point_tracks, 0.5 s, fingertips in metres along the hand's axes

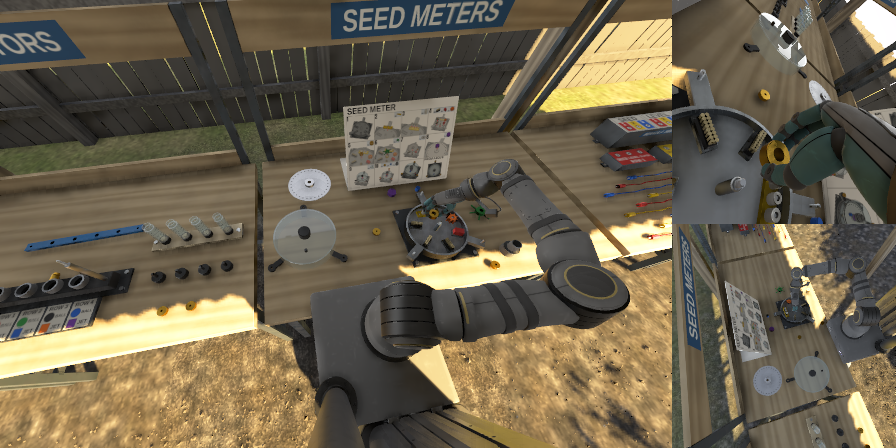R 318 -34 726, -3 51 86, -98 -18 7, 24, tips 13 21 104, 20 57 105, 5 57 105. Base. Head -10 58. Camera 701, 0 -53 -85
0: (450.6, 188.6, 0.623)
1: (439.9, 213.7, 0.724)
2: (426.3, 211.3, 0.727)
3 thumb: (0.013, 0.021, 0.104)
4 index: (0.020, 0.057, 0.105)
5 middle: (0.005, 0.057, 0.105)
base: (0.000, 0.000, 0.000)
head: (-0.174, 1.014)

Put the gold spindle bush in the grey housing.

0: (461.2, 192.4, 0.625)
1: (446.8, 216.7, 0.726)
2: (437.8, 215.3, 0.728)
3 thumb: (0.014, 0.036, 0.100)
4 index: (0.019, 0.049, 0.103)
5 middle: (0.005, 0.050, 0.102)
